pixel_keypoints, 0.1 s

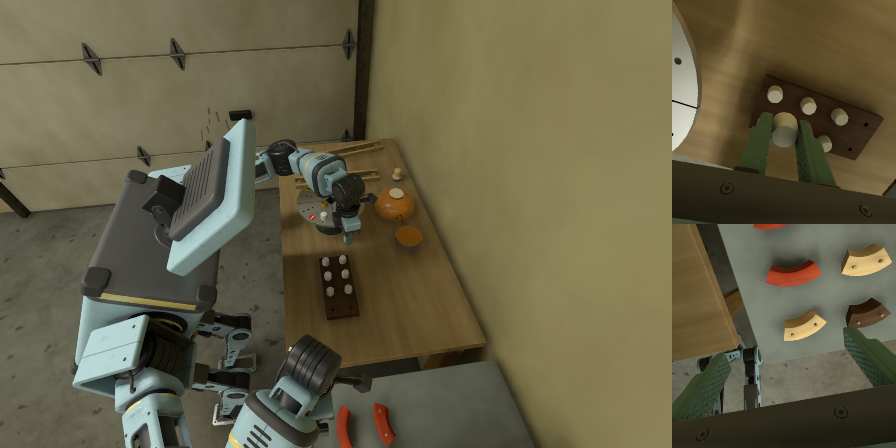R -34 362 676, 1 67 75, 15 74 -66, 110. L 37 43 1047, 1 67 74, 27 71 -65, 23. Base. Camera 1769, 0 -67 -74

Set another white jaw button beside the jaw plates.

R480732500 L510455525510499529508492515 B500500500
